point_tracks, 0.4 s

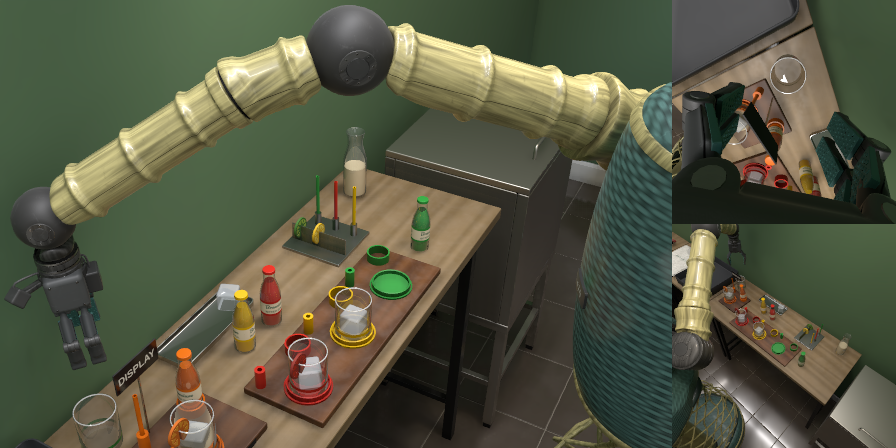R -390 178 1262, 7 81 59, -32 -54 78, 88. Base. Camera 1946, 0 -82 -57
0: (64.2, 278.0, 1.191)
1: (87.5, 360.2, 1.220)
2: (81.7, 315.3, 1.304)
base: (0.000, 0.000, 0.000)

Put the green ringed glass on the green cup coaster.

0: (65.6, 312.6, 1.227)
1: (86.7, 392.2, 1.255)
2: (82.1, 346.1, 1.339)
